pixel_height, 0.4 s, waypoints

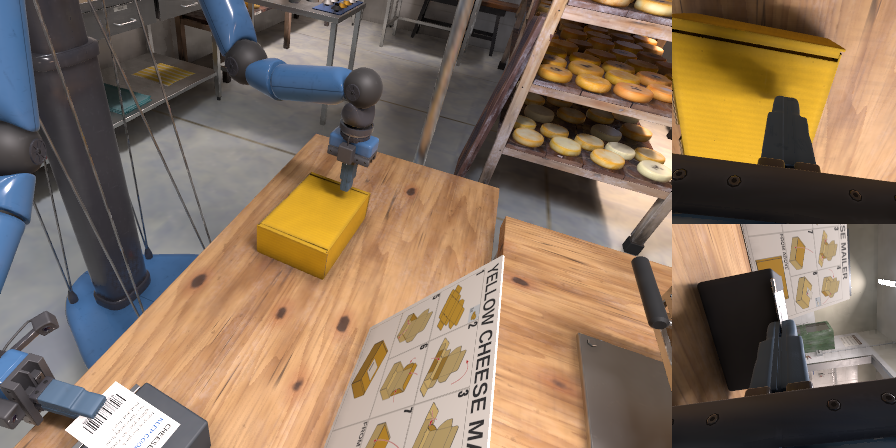R -247 567 267, 98 0 -21, 0 -100 0, 0. L 92 526 785, 0 100 0, 90 0 -43, 0. Base. Camera 643, 8 63 77, 99 -13 0

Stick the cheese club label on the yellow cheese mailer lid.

R084395102500500500505 L346183118500500500501 B500500500
